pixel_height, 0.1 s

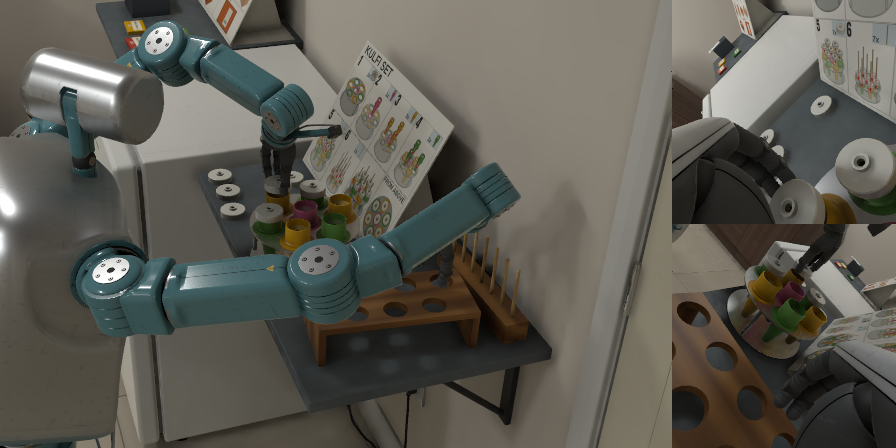R 184 923 1338, 0 100 0, -50 0 86, 48, tips 15 15 124, 21 78 125, 4 78 125. L -76 914 1598, 0 100 0, 31 0 -95, 43, tips 16 -17 124, 21 -75 125, 4 -75 125. Base. Camera 1055, 2 53 85, 100 -3 0

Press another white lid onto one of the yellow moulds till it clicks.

R429267132500500500499t500499500i500499500 L278180141500500500485t501478496i499514498m501508498 B500500500
